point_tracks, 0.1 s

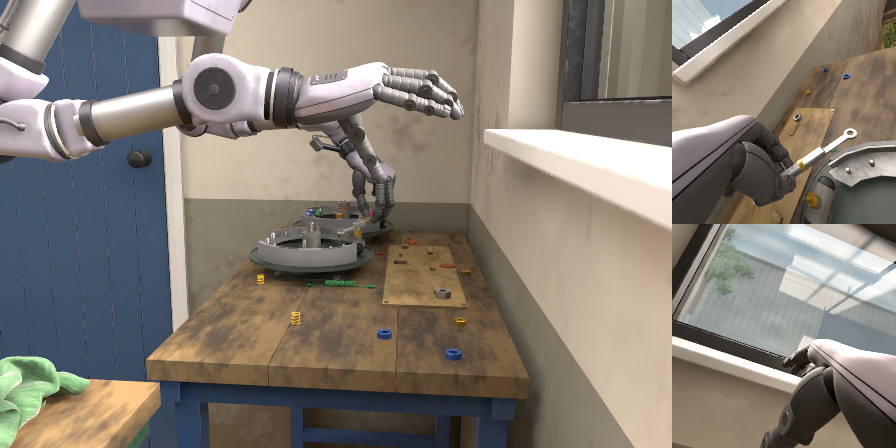R 87 -98 706, 72 62 31, 69 -62 -37, 96, tips 15 -12 123, 26 105 124, 5 106 125, -16 106 122, -40 102 103. L 73 -17 1285, 0 98 20, -76 -13 63, 7, tips 15 -37 124, 21 -59 125, 5 -58 125, -12 -41 57, -27 -39 53. Base. Camera 346, 0 -98 -19
0: (335.4, 64.9, 0.670)
1: (374.7, 170.8, 0.728)
2: (449.1, 102.9, 0.685)
3: (0.015, -0.012, 0.123)
4: (0.026, 0.105, 0.124)
5: (0.005, 0.106, 0.125)
6: (-0.016, 0.106, 0.122)
7: (-0.040, 0.102, 0.103)
10: (370.8, 157.2, 1.262)
11: (365.0, 214.0, 1.294)
12: (375.2, 215.5, 1.277)
13: (0.015, -0.037, 0.124)
14: (0.021, -0.059, 0.125)
15: (0.005, -0.058, 0.125)
16: (-0.012, -0.041, 0.057)
17: (-0.027, -0.039, 0.053)
base: (0.000, 0.000, 0.000)

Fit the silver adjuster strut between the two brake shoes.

0: (335.4, 64.7, 0.670)
1: (374.9, 170.7, 0.728)
2: (449.2, 102.7, 0.685)
10: (350.0, 156.9, 1.287)
11: (345.2, 213.1, 1.313)
12: (353.8, 213.8, 1.305)
13: (0.017, -0.056, 0.116)
14: (0.020, -0.047, 0.121)
15: (0.005, -0.048, 0.120)
16: (-0.011, -0.041, 0.057)
17: (-0.027, -0.039, 0.052)
